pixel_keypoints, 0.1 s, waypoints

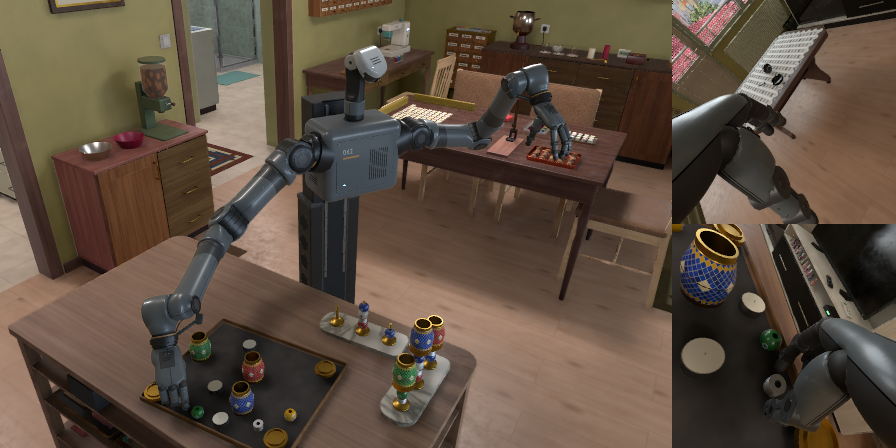R -377 424 1273, -2 87 49, 31 47 -83, 20, tips 17 21 123, 26 71 125, 6 44 75, -13 41 66. L 642 -235 1625, -2 87 49, -49 -43 76, 96, tips 17 13 122, 29 -106 123, 6 -107 125, -18 -107 121. Camera 1020, 2 -87 -49

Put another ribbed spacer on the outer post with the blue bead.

R337704501344751498345767503t500504500i499494500m500500499r500500500 L713329500690377500720395500
